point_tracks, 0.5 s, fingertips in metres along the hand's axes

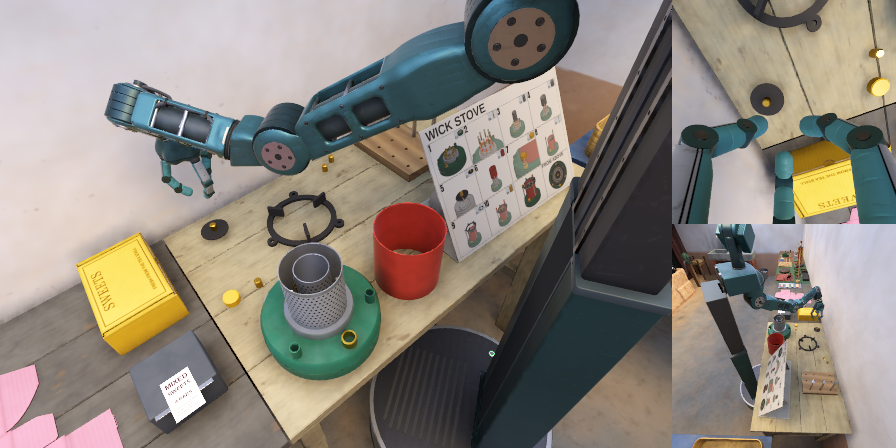R -294 -81 851, 9 69 72, -27 71 -65, 36, tips 0 -27 153, 23 13 152, -23 13 152. Base. Camera 707, -9 -69 -72
0: (178.5, 139.3, 0.764)
1: (205.5, 177.6, 0.869)
2: (192.8, 194.4, 0.832)
3 thumb: (0.000, -0.027, 0.153)
4 index: (0.023, 0.013, 0.152)
5 middle: (-0.023, 0.013, 0.152)
base: (0.000, 0.000, 0.000)

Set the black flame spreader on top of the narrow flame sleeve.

0: (186.7, 158.0, 0.796)
1: (211.8, 192.7, 0.901)
2: (199.8, 209.6, 0.865)
3 thumb: (0.000, -0.027, 0.152)
5 middle: (-0.023, 0.014, 0.152)
